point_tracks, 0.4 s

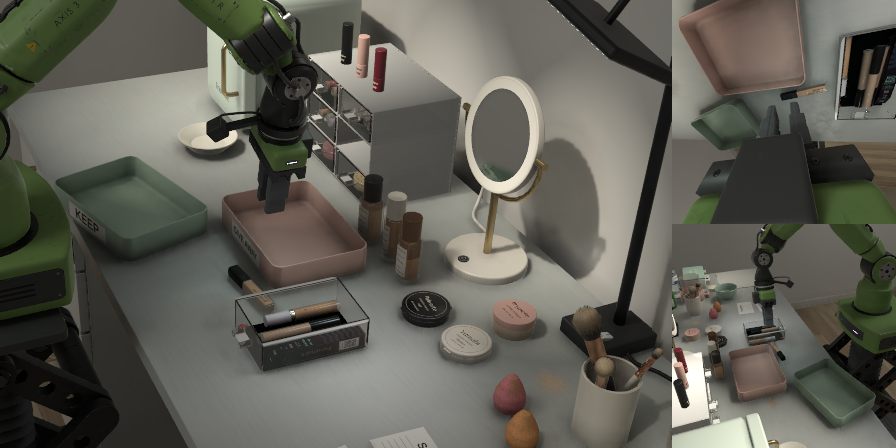R -93 -37 1610, -14 72 68, 39 67 -63, 19. Camera 968, 5 -85 -52
0: (278.8, 132.3, 1.529)
1: (265.5, 188.4, 1.623)
2: (275.1, 206.1, 1.598)

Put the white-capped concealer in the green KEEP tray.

0: (317.6, 181.2, 1.469)
1: (301.8, 235.5, 1.563)
2: (306.9, 246.1, 1.551)
